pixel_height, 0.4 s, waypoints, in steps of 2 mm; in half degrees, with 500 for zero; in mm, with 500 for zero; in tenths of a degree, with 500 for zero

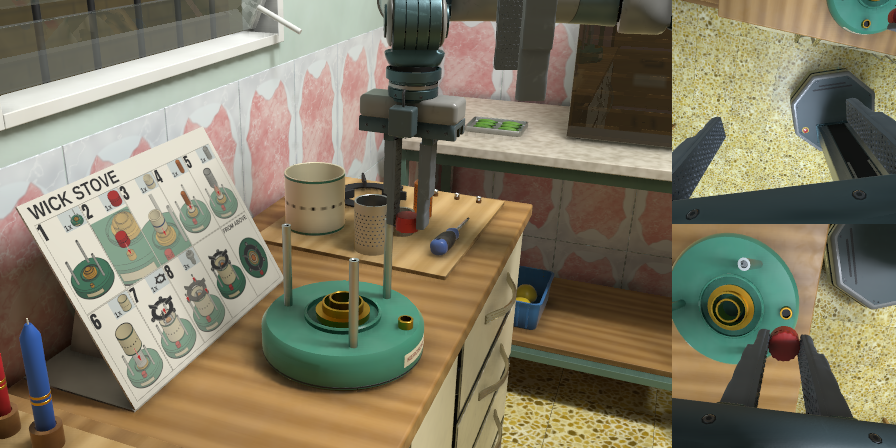R 97 382 956, 0 100 0, 91 0 -42, 31. L 170 137 710, 0 100 0, 6 0 100, 128. Base. Camera 1455, 0 38 92, 100 0 0

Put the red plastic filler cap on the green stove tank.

R405249512500501499493 L517070659500500500500 B500500500
